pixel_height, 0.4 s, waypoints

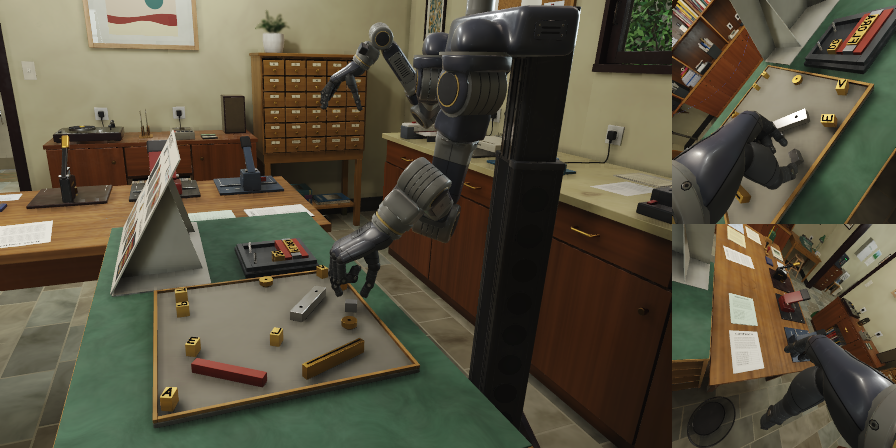R 20 134 1558, 0 100 0, -96 0 29, 96, tips 15 -12 123, 21 106 124, 4 106 125, -13 107 122, -28 104 102. L 36 396 797, 0 100 0, 100 0 -6, 17, tips 15 -24 124, 15 -70 126, 6 -43 74, -10 -40 66, -21 -39 60. Base. Camera 446, 1 32 95, 100 -2 0

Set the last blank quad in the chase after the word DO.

R340105312t500500500 L350294040500499499499t500500500i500500500m500500500r500500500l500500500 B500500500
